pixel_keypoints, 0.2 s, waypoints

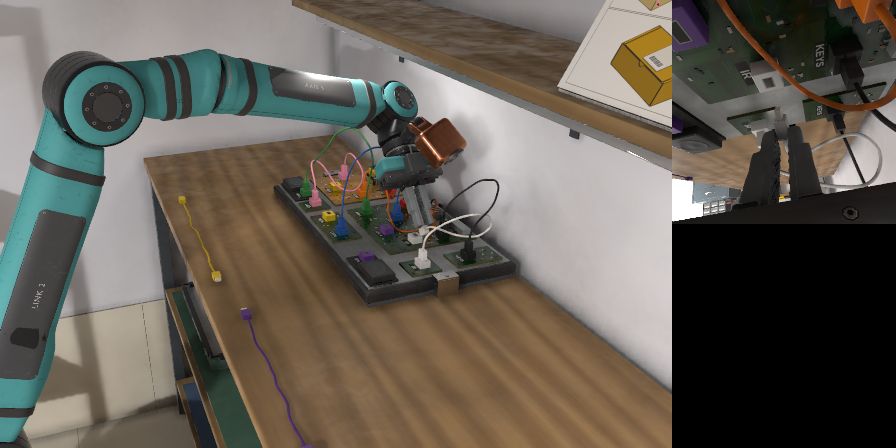R 155 -6 1290, 25 93 -26, 93 -16 32, 9. Base. Camera 616, -1 -91 -41

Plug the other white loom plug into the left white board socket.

R567411504579503505590500504 B500500500
